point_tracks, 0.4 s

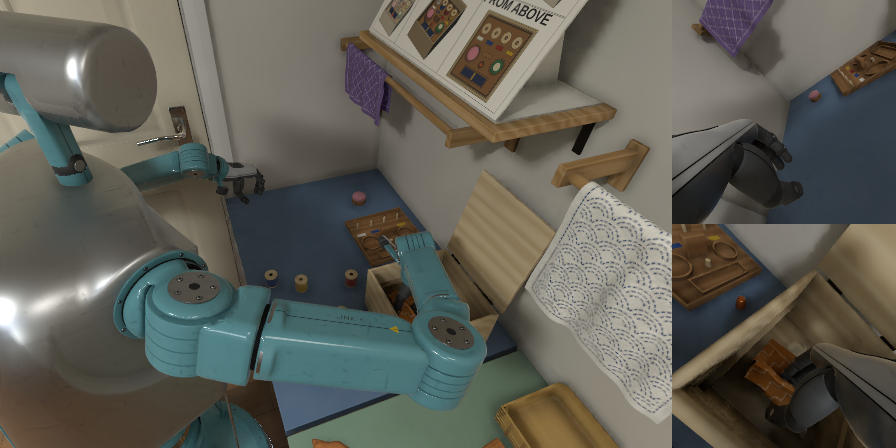R 154 204 914, -40 77 49, 85 11 52, 28, tips 15 26 124, 21 69 125, 4 68 125. L -239 -82 1141, 10 65 76, -66 61 -44, 29, tips 15 -25 124, 21 -69 125, 4 -69 125. Base. Camera 807, 2 -75 -67
0: (429.9, 274.8, 0.855)
1: (394.5, 312.2, 0.901)
2: (410.4, 312.2, 0.926)
3: (0.015, 0.026, 0.124)
4: (0.021, 0.069, 0.125)
5: (0.004, 0.068, 0.125)
10: (239.4, 162.3, 1.051)
11: (244.8, 199.3, 1.131)
12: (257.7, 189.3, 1.152)
13: (0.015, -0.025, 0.124)
14: (0.021, -0.069, 0.125)
15: (0.004, -0.069, 0.125)
base: (0.000, 0.000, 0.000)

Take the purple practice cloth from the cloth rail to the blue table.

0: (432.1, 269.2, 0.846)
1: (393.7, 306.7, 0.886)
2: (410.0, 307.7, 0.914)
3: (0.015, 0.024, 0.124)
5: (0.004, 0.070, 0.125)
10: (239.4, 162.3, 1.051)
11: (244.8, 199.4, 1.131)
12: (257.6, 189.3, 1.152)
